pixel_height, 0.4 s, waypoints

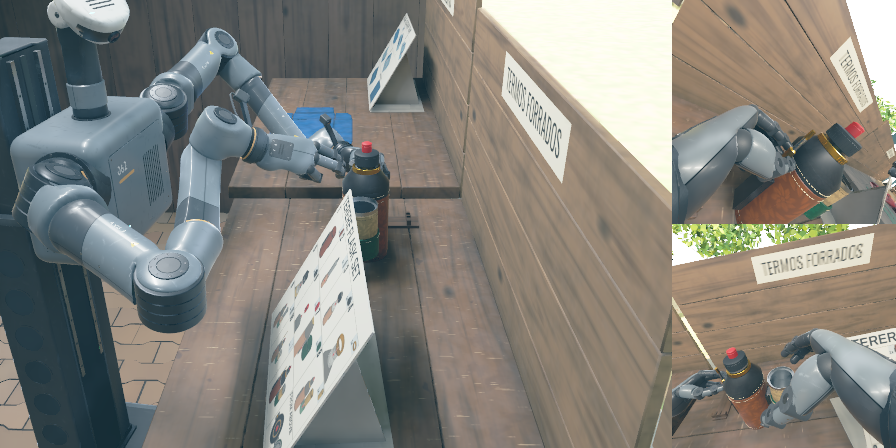R -44 494 1201, 34 67 66, 92 -10 -38, 84, tips 17 -3 123, 28 97 125, 6 97 124, -13 40 66. L 67 597 1386, -3 14 -99, -100 2 4, 9, tips 17 -34 124, 25 -60 125, 6 -60 124, -14 -43 56. Base. Camera 750, 0 46 89, 100 1 0

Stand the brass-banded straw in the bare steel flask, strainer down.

R314166257500500500501t500500500i500500500m500500500r500500500 L367177152500500500511t500507500i501493500m500493500r500501502
